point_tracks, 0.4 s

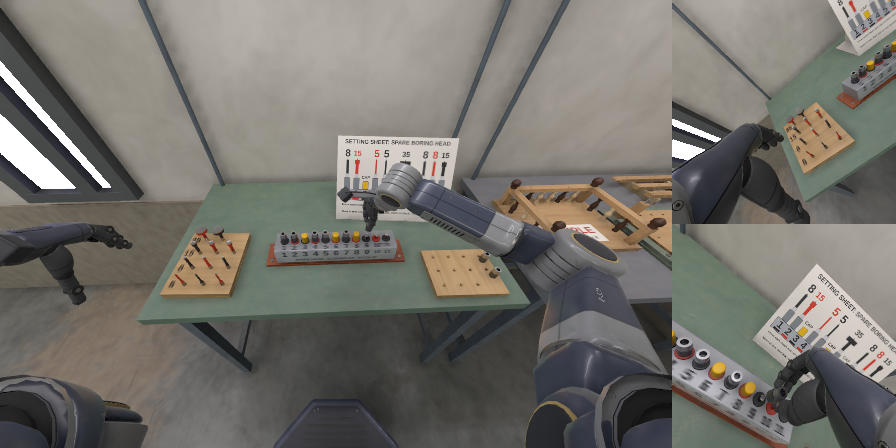R 100 -7 654, -1 70 71, -5 -71 70, 10, tips 15 34 124, 24 58 125, 6 59 125, -10 43 56, -22 42 51. L -439 83 421, 0 70 72, 0 72 -70, 96, tips 15 12 123, 21 -106 124, 4 -106 125, -13 -107 122, -28 -104 102. Base. Head 0 46. Camera 615, 0 -70 -72
0: (374.5, 187.0, 0.569)
1: (369.9, 224.1, 0.644)
2: (368.4, 217.0, 0.665)
3: (0.015, 0.034, 0.124)
4: (0.024, 0.058, 0.125)
5: (0.006, 0.059, 0.125)
6: (-0.010, 0.043, 0.056)
7: (-0.022, 0.042, 0.051)
10: (42.1, 222.7, 0.335)
11: (77.1, 296.5, 0.381)
12: (122.1, 243.3, 0.462)
13: (0.015, 0.012, 0.123)
14: (0.021, -0.106, 0.124)
15: (0.004, -0.106, 0.125)
16: (-0.013, -0.107, 0.122)
17: (-0.028, -0.104, 0.102)
base: (0.000, 0.000, 0.000)
head: (-0.003, 0.798)

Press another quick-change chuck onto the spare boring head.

0: (372.8, 187.6, 0.571)
1: (367.9, 223.2, 0.650)
2: (366.9, 218.3, 0.664)
3: (0.015, 0.043, 0.122)
4: (0.023, 0.054, 0.123)
5: (0.006, 0.054, 0.123)
6: (-0.011, 0.043, 0.056)
7: (-0.021, 0.041, 0.052)
10: (42.2, 222.8, 0.335)
11: (77.2, 296.6, 0.380)
12: (122.3, 243.3, 0.461)
